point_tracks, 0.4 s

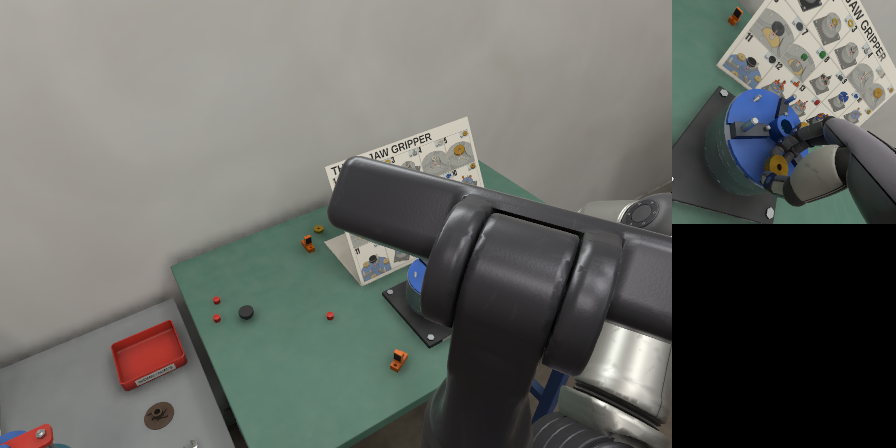R 248 128 1006, 5 77 64, -17 -63 76, 17, tips 14 26 104, 20 54 105, 5 58 105, -8 36 47. Base. Camera 1721, -5 -77 -64
0: (461.0, 241.9, 0.929)
1: (457.5, 291.1, 0.992)
2: (451.1, 278.1, 1.020)
3: (0.014, 0.026, 0.104)
4: (0.020, 0.054, 0.105)
5: (0.005, 0.058, 0.105)
6: (-0.008, 0.036, 0.047)
base: (0.000, 0.000, 0.000)

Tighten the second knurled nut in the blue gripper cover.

0: (461.8, 240.8, 0.929)
1: (453.2, 287.0, 0.999)
2: (457.3, 279.9, 1.014)
3: (0.014, 0.039, 0.099)
4: (0.019, 0.047, 0.103)
5: (0.005, 0.051, 0.102)
